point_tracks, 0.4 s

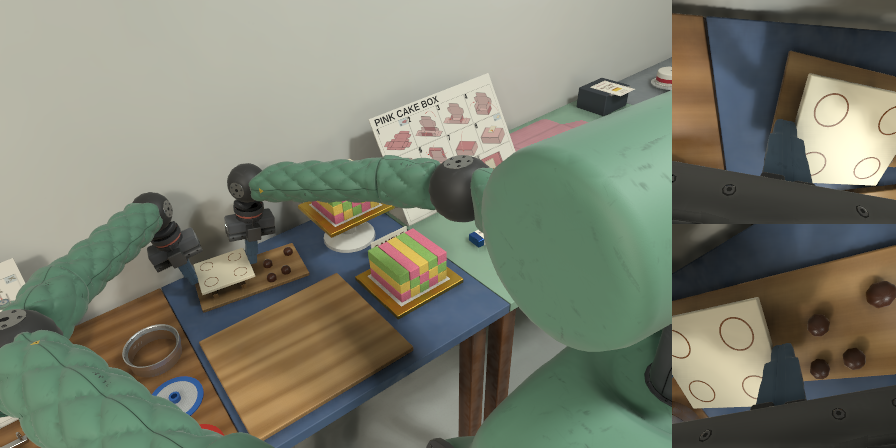R -206 83 1324, -3 85 53, 93 -18 32, 0. L -343 130 1290, 27 75 61, 89 -43 14, 0. Camera 1642, -12 -81 -58
0: (248.3, 215.1, 1.260)
1: (247.3, 257.5, 1.321)
2: (255.2, 255.9, 1.328)
10: (168.9, 241.0, 1.217)
11: (195.7, 275.4, 1.291)
12: (188.0, 279.1, 1.289)

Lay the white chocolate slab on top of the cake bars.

0: (267.1, 205.3, 1.212)
1: (264.3, 250.2, 1.271)
2: (272.4, 248.6, 1.278)
10: (187.0, 231.6, 1.167)
11: (214.3, 267.8, 1.241)
12: (206.3, 271.9, 1.238)
